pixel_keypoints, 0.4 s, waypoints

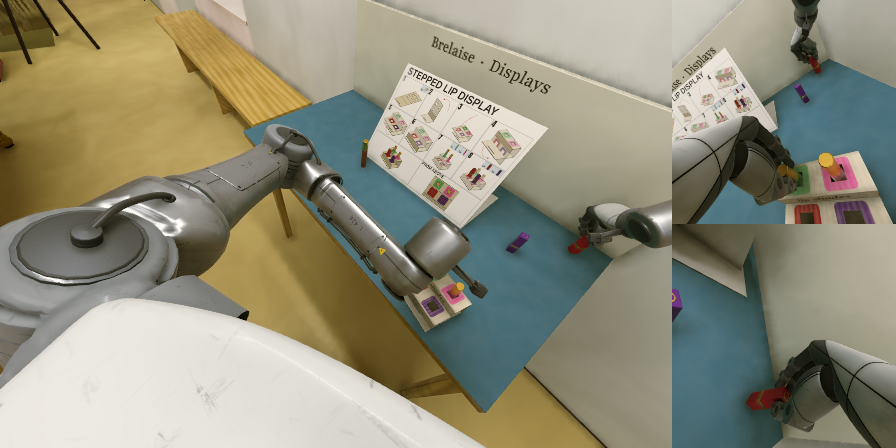R 680 37 677, 37 60 71, 18 -80 57, 15, tips 16 35 134, 25 67 135, 7 66 136, -11 61 131. L 249 97 606, 1 58 82, -68 60 -42, 11, tips 16 -36 135, 25 -63 136, 6 -62 136, -12 -57 131. Base. Camera 648, 0 -59 -81

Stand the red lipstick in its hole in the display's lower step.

R786459443767511457762502445t502515495i499491497m499492497r500499500 L622519499600564503605555495t500484495i498514495m500502500 B500500500
